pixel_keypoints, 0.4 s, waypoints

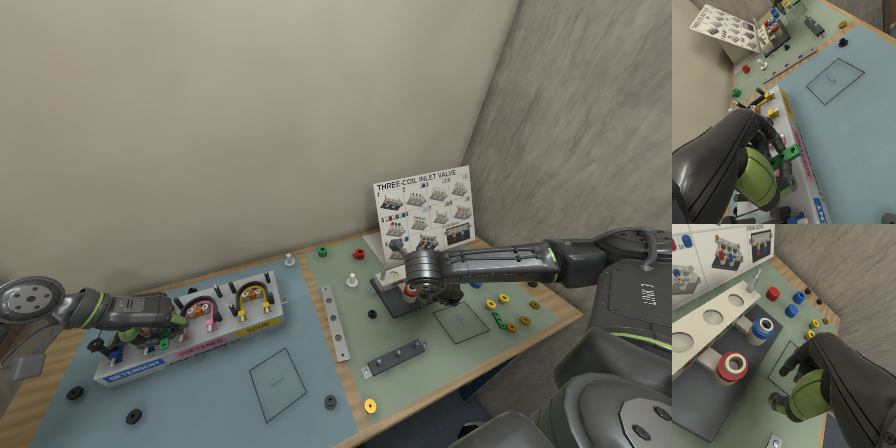R 256 208 607, -1 79 61, 90 -27 36, 13, tips 15 27 125, 15 67 125, 7 43 74, -10 40 66, -21 39 59. L -360 246 478, -1 80 61, -88 28 -38, 3, tips 18 -33 106, 18 -58 108, 7 -45 65, -10 -42 58, -22 -41 52. Base. Camera 1454, 0 -79 -61

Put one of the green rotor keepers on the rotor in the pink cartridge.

R654579507630623511641620500t500500500i500500500m500500500r500500499l500500500 L318589584341643570347633576t501497498i501504498m500500500r500500500l500500500 B500500500
